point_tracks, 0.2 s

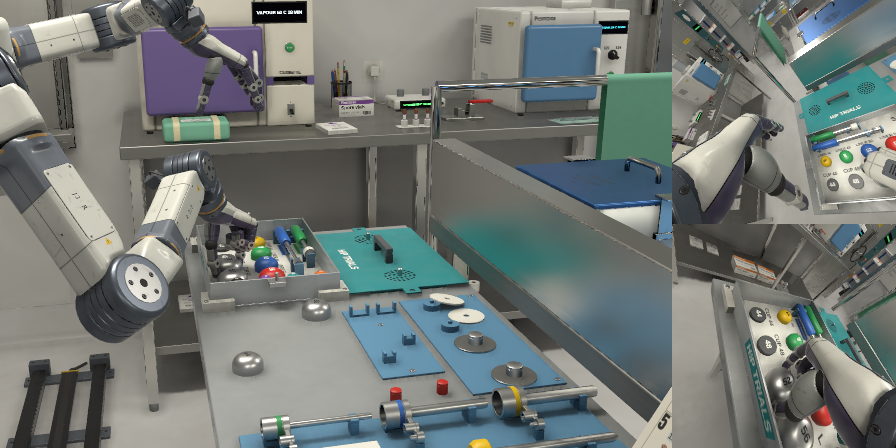R -198 75 1506, 2 96 27, 53 -24 82, 34, tips 15 12 124, 15 78 125, 6 45 63, -10 43 56, -22 41 51. L -202 -225 1552, 1 96 29, -88 14 -45, 96, tips 15 12 123, 21 -106 124, 4 -106 125, -13 -107 122, -28 -104 102. Base. Camera 526, -1 -96 -29
0: (224.0, 200.7, 1.473)
1: (218.0, 268.0, 1.484)
2: (236.6, 259.7, 1.528)
3: (0.015, 0.012, 0.124)
4: (0.015, 0.078, 0.125)
5: (0.006, 0.045, 0.063)
6: (-0.010, 0.043, 0.056)
7: (-0.022, 0.041, 0.051)
10: (226.0, 40.3, 1.518)
11: (199.6, 107.2, 1.526)
12: (257.0, 102.6, 1.578)
13: (0.015, 0.012, 0.123)
14: (0.021, -0.106, 0.124)
15: (0.004, -0.106, 0.125)
16: (-0.013, -0.107, 0.122)
17: (-0.028, -0.104, 0.102)
base: (0.000, 0.000, 0.000)

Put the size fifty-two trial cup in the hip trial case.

0: (224.0, 199.9, 1.473)
1: (217.7, 267.3, 1.483)
2: (236.8, 258.8, 1.528)
4: (0.015, 0.080, 0.125)
5: (0.006, 0.044, 0.068)
6: (-0.010, 0.041, 0.059)
7: (-0.022, 0.039, 0.053)
